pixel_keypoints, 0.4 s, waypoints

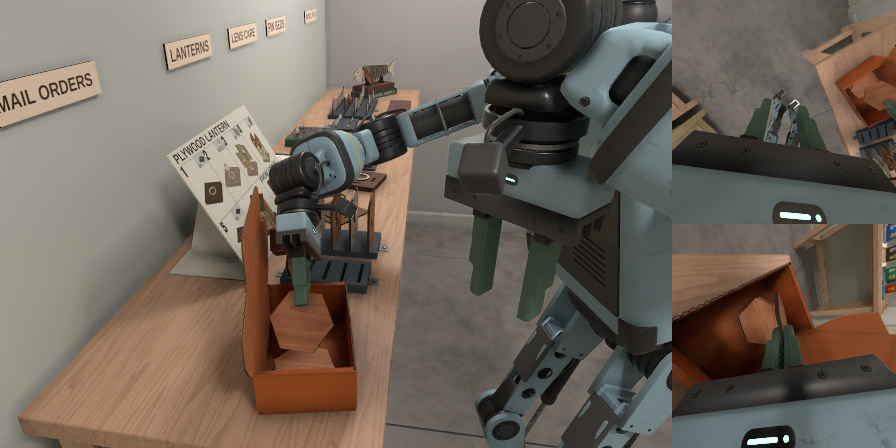R -52 114 733, 7 94 -35, -17 -33 -93, 4. L 142 56 402, 2 90 44, -61 -34 71, 36. Base. Camera 549, -1 -89 -45

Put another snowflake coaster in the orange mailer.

R464533515468644513466642519 L690393500 B500500500
